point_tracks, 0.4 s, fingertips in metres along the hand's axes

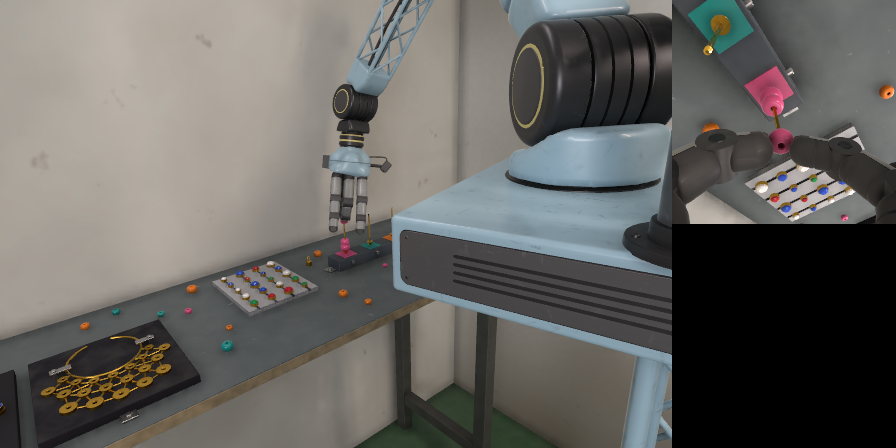R 20 -11 1101, -9 99 14, 5 14 -99, 11, tips 0 -20 158, 30 94 176, 0 14 160, -30 98 176. Base. Camera 457, -7 -95 -31
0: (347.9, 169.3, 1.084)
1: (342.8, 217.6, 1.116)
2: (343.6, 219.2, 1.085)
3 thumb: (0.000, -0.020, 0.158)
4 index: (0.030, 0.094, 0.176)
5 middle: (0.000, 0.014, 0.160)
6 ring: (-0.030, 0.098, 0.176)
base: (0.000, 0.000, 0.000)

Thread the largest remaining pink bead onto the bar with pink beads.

0: (348.5, 183.1, 1.094)
1: (343.6, 230.8, 1.121)
2: (344.2, 232.2, 1.101)
3 thumb: (0.000, -0.017, 0.156)
5 middle: (0.000, 0.009, 0.157)
